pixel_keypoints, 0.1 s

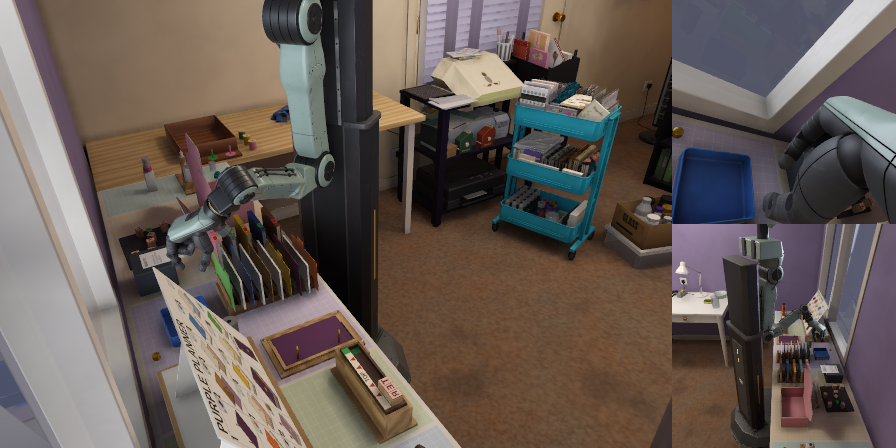R -357 100 1239, -7 81 58, -100 -8 0, 18, tips 20 30 148, 20 82 150, 8 52 89, -13 48 79. Base. Camera 888, -4 -85 -52

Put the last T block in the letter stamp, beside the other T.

R340490538353548535342545539t500500500i500500500m500500500r500500500
